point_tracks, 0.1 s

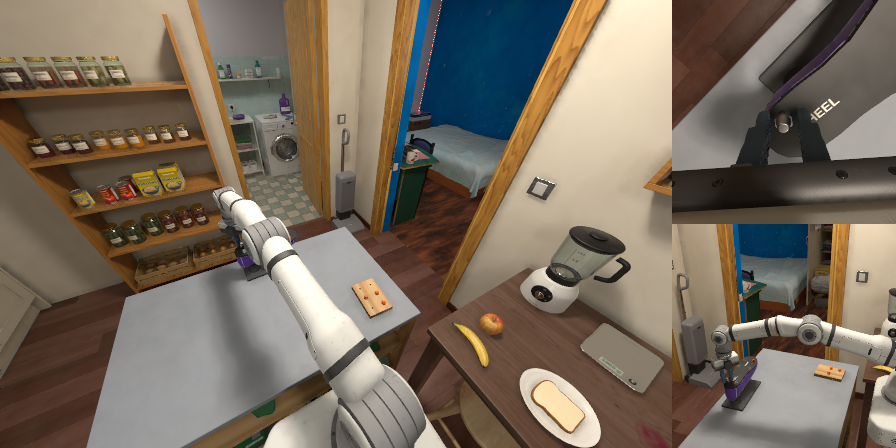R -395 83 939, 0 79 61, 98 10 -14, 25. Base. Camera 791, 0 -79 -61
0: (232.8, 219.9, 0.866)
1: (235.9, 242.3, 0.943)
2: (245.8, 243.5, 0.936)
base: (0.000, 0.000, 0.000)

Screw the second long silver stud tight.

0: (232.7, 219.8, 0.866)
1: (235.1, 244.0, 0.933)
2: (246.4, 241.5, 0.945)
